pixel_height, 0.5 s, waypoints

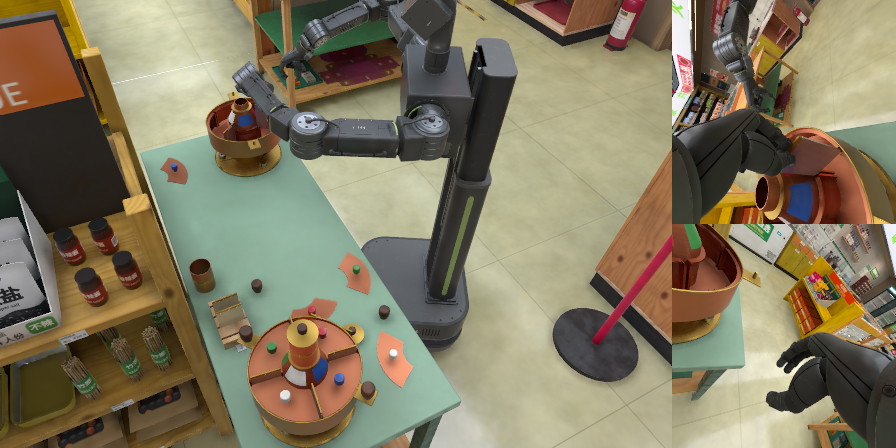R -152 997 1644, 0 100 1, -96 0 27, 34, tips 12 16 104, 20 62 105, 5 63 106, -8 34 56, -18 32 50. L -222 935 1371, -21 96 17, -43 6 -90, 0, tips 13 -34 104, 20 -43 106, 5 -43 105, -9 -36 47, -19 -35 43. Base. Camera 1170, 1 74 68, 100 -1 0

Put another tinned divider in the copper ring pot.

R290076173t500500500i500500500m500500500l500501500 L263108220500500500500t507461470i492526484m498520486r500500500l500500500
